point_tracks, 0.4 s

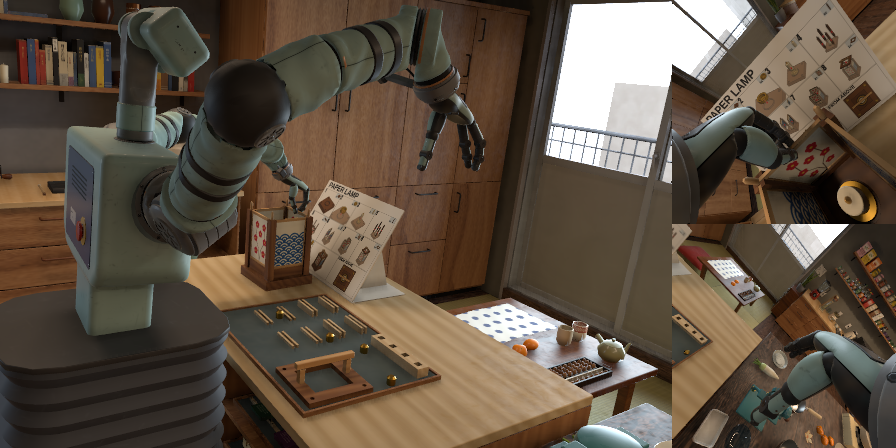R 170 -92 905, -8 96 27, 85 -8 53, 81, tips 13 -10 103, 18 89 104, 3 89 105. L -117 -42 1809, -8 98 20, -84 4 -54, 0, tips 13 -34 104, 18 -47 105, 3 -46 103. Base. Camera 664, 8 -96 -27
0: (457.4, 81.8, 0.872)
1: (421.2, 163.3, 0.878)
2: (470.6, 161.8, 0.931)
3: (0.013, -0.010, 0.103)
4: (0.018, 0.089, 0.104)
5: (0.003, 0.089, 0.105)
10: (299.3, 170.1, 1.785)
11: (293.6, 209.4, 1.803)
12: (299.5, 209.2, 1.814)
13: (0.013, -0.034, 0.104)
14: (0.018, -0.047, 0.105)
15: (0.003, -0.046, 0.103)
base: (0.000, 0.000, 0.000)

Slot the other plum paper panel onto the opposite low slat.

0: (457.7, 81.9, 0.872)
1: (421.3, 163.4, 0.878)
2: (470.7, 162.0, 0.931)
10: (299.3, 171.1, 1.785)
11: (293.6, 210.4, 1.803)
12: (299.5, 210.2, 1.814)
13: (0.013, -0.035, 0.104)
14: (0.018, -0.047, 0.104)
15: (0.003, -0.046, 0.102)
